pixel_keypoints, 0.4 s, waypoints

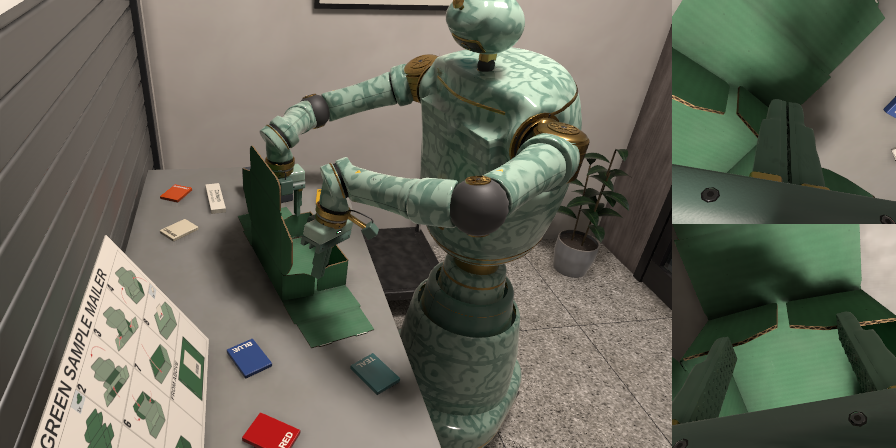R -137 -26 1353, -4 84 54, 90 -20 38, 74. L -37 98 1131, -22 87 44, -56 26 -79, 0. Base. Camera 790, 5 -84 -53

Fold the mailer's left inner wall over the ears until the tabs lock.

R446426507427496505465484508 L512549443508629451505616458 B500500500
